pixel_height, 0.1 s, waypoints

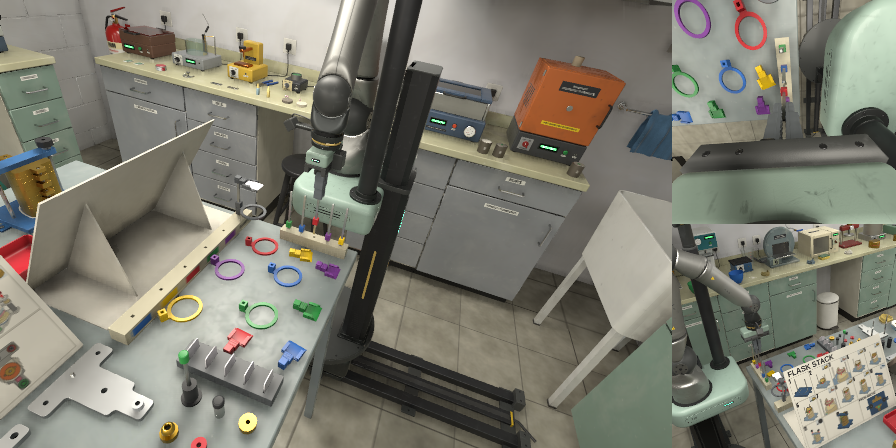R 22 426 708, 0 100 0, 32 0 95, 4. Base. Camera 591, 8 58 81, 99 -14 0

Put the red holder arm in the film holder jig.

R310182198500500500496 B500500500
